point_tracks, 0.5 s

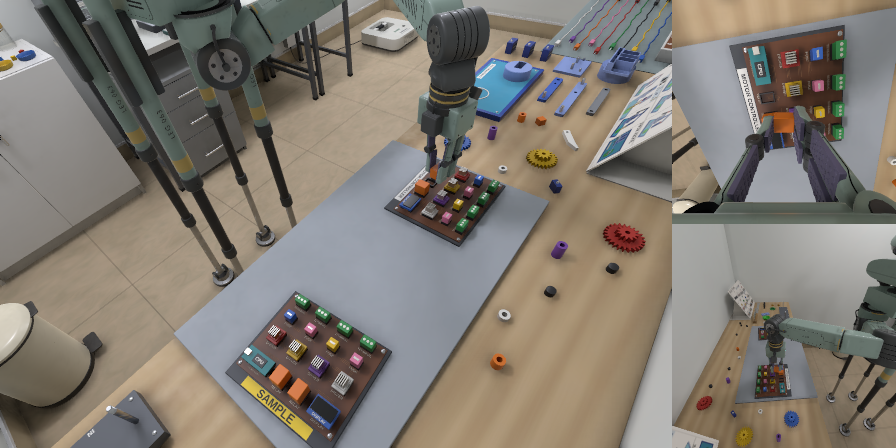R 202 -113 706, 11 66 75, 64 53 -55, 24. Base. Camera 570, -10 -65 -75
0: (445.1, 111.7, 0.616)
1: (428.8, 161.0, 0.718)
2: (446.6, 170.8, 0.694)
base: (0.000, 0.000, 0.000)

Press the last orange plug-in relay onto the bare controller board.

0: (439.2, 105.4, 0.645)
1: (425.2, 155.2, 0.743)
2: (440.0, 161.1, 0.727)
